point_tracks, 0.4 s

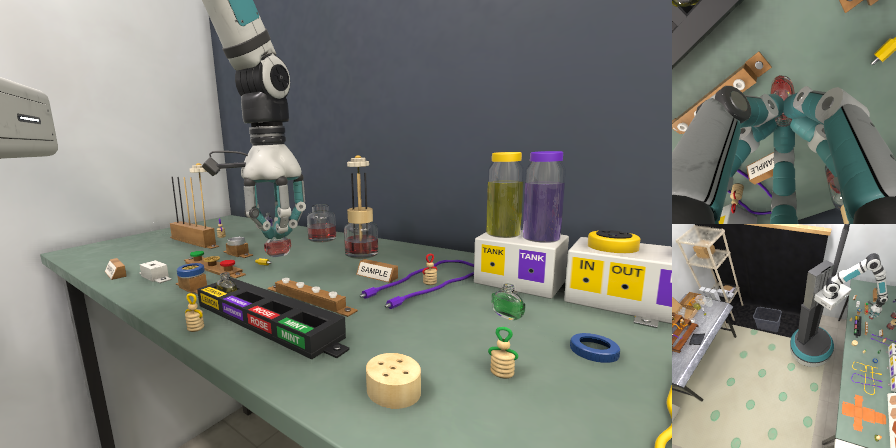R -107 10 679, 5 97 22, 67 -20 72, 10, tips 0 -13 146, 11 -4 145, 8 10 146, -8 11 146, -13 -4 146. Base. Camera 249, -5 -98 -21
0: (269.1, 160.6, 0.653)
1: (268.3, 230.4, 0.669)
2: (281.5, 226.9, 0.690)
3: (0.000, -0.013, 0.146)
4: (0.011, -0.004, 0.145)
5: (0.008, 0.010, 0.146)
6: (-0.008, 0.011, 0.146)
7: (-0.013, -0.004, 0.146)
base: (0.000, 0.000, 0.000)

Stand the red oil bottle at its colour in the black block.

0: (265.7, 146.6, 0.563)
1: (266.0, 226.5, 0.586)
2: (278.9, 225.0, 0.592)
3: (0.000, -0.006, 0.142)
4: (0.004, -0.001, 0.141)
5: (0.001, 0.001, 0.139)
6: (-0.003, 0.003, 0.141)
7: (-0.004, -0.001, 0.141)
